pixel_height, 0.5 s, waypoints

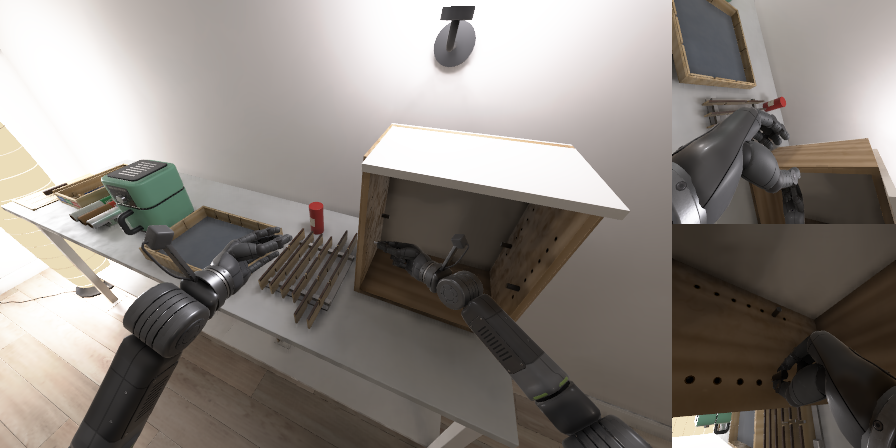R 131 471 502, -91 0 41, 37 42 83, 1, tips 15 36 124, 16 57 126, 6 45 63, -10 43 56, -22 41 51. L -112 320 367, 82 0 57, 52 -42 -74, 44, tips 15 -17 124, 21 -76 126, 4 -76 125, -13 -77 122, -28 -79 109. Base. Head 0 38. Camera 641, 0 62 79, 100 0 0

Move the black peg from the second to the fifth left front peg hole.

R383225241500500500499t504530486i506469484m500499500r500500500l500500500 L278235320500500500501t500500500i500500500m500500501r500500500l500500500
